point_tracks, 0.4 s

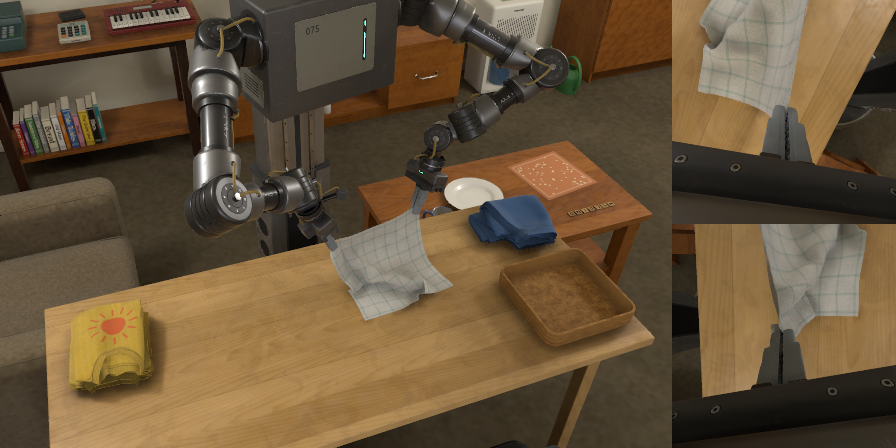R -11 52 1678, 37 63 69, 54 46 -71, 2. L 213 -40 1790, -26 89 37, -54 -46 71, 2. Base. Camera 2037, 0 -77 -64
0: (312.1, 213.1, 1.596)
1: (328.4, 241.6, 1.686)
2: (332.9, 245.7, 1.671)
10: (428.3, 166.7, 1.745)
11: (411.8, 206.2, 1.798)
12: (416.9, 209.8, 1.782)
base: (0.000, 0.000, 0.000)

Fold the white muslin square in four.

0: (310.9, 213.5, 1.603)
1: (327.1, 241.8, 1.693)
2: (331.3, 245.6, 1.679)
10: (426.7, 167.4, 1.750)
11: (410.3, 206.6, 1.804)
12: (414.9, 209.9, 1.790)
